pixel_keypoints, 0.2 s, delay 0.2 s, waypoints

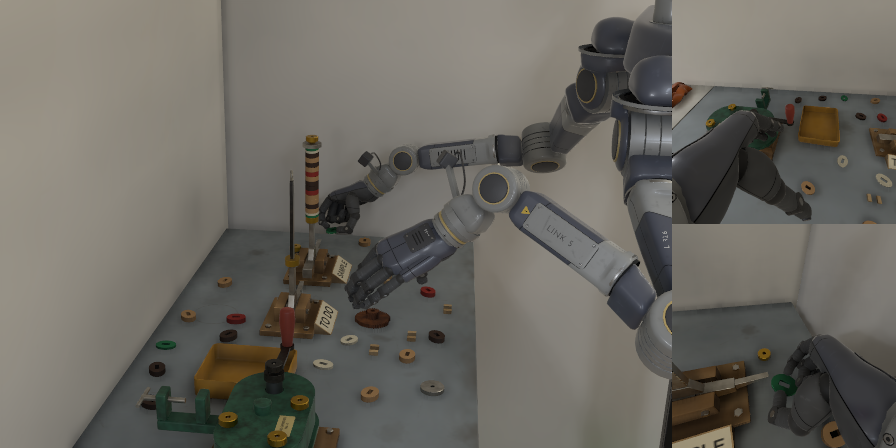R -9 19 2094, -34 94 -6, -75 -24 62, 13, tips 18 27 107, 18 65 109, 6 44 66, -10 41 59, -21 40 53. L 78 90 1397, -20 66 73, 92 -12 36, 96, tips 15 12 123, 21 -106 124, 4 -106 125, -13 -107 122, -28 -104 102. Base. Camera 782, 1 -94 -34

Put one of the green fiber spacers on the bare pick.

R528414458512492460506488456t500503498i501493497m500501499r500500499l500500500 L570510499m500500500 B501500500
